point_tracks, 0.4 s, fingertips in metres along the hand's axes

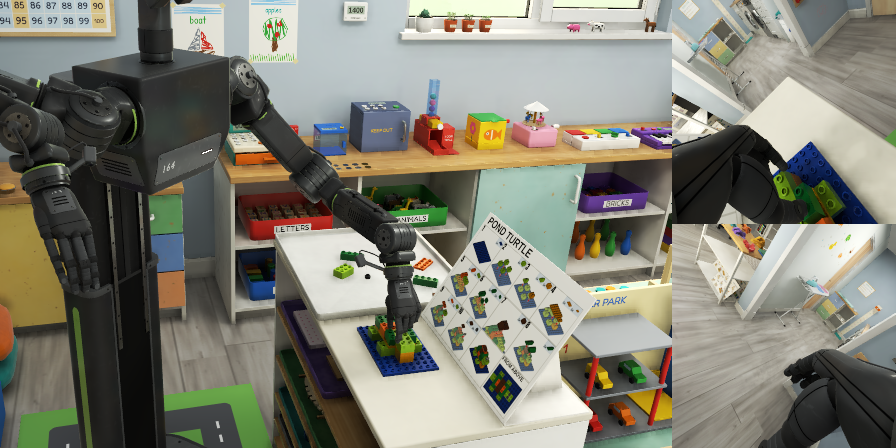R -363 63 1034, -6 91 40, 63 34 -70, 81, tips 13 -10 103, 18 89 104, 3 90 105, -11 90 102, -24 88 86. L 125 231 1585, -9 85 52, -26 -52 81, 22, tips 12 -15 104, 12 -63 105, 5 -37 59, -8 -34 52, -18 -34 47. Base. Camera 910, 5 -92 -40
0: (68.8, 188.5, 0.986)
1: (63.3, 254.8, 1.069)
2: (90.6, 282.5, 0.999)
3 thumb: (0.013, -0.010, 0.103)
4 index: (0.018, 0.089, 0.104)
5 middle: (0.003, 0.090, 0.105)
6 ring: (-0.011, 0.090, 0.102)
7 little: (-0.024, 0.088, 0.086)
10: (400.5, 285.6, 1.523)
11: (389.9, 324.3, 1.602)
12: (396.2, 336.8, 1.568)
13 thumb: (0.012, -0.015, 0.104)
14 index: (0.012, -0.063, 0.105)
15 middle: (0.005, -0.037, 0.059)
16 ring: (-0.008, -0.034, 0.052)
17 little: (-0.018, -0.034, 0.047)
base: (0.000, 0.000, 0.000)

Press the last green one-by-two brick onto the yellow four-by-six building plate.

0: (68.9, 188.5, 0.986)
1: (63.3, 254.8, 1.069)
2: (90.7, 282.6, 0.999)
10: (400.7, 283.6, 1.523)
11: (391.9, 326.2, 1.594)
12: (398.4, 337.3, 1.558)
13 thumb: (0.013, -0.016, 0.104)
14 index: (0.013, -0.063, 0.105)
15 middle: (0.005, -0.037, 0.062)
16 ring: (-0.008, -0.033, 0.055)
17 little: (-0.017, -0.032, 0.049)
